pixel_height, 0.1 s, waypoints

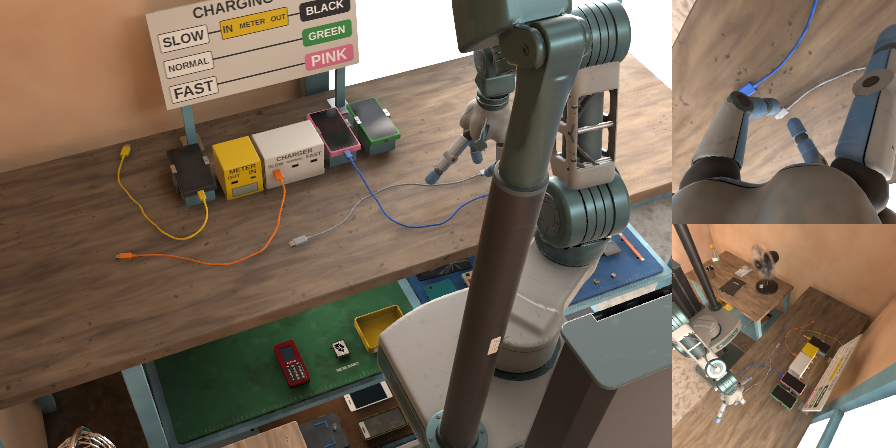R 301 1079 1156, 5 100 2, -45 1 89, 21, tips 0 -20 157, 124 0 138, 0 20 158, -124 0 138. Base. Camera 1123, 0 74 68, 100 0 0

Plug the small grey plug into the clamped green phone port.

R483167017500500501499i500500501m500500500r500500500 B500500500
